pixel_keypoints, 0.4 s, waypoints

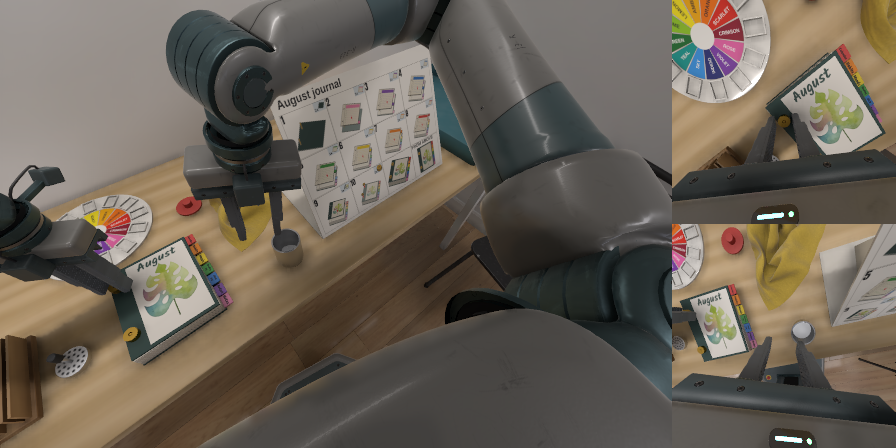R -130 8 439, -13 54 83, 96 -14 25, 46. L -411 113 476, 0 58 81, 99 -11 8, 31. Base. Head -27 54. Camera 503, 0 -58 -81

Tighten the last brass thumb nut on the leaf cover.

R413434501403510500442501501 L221542504284589499273589506 B500500500
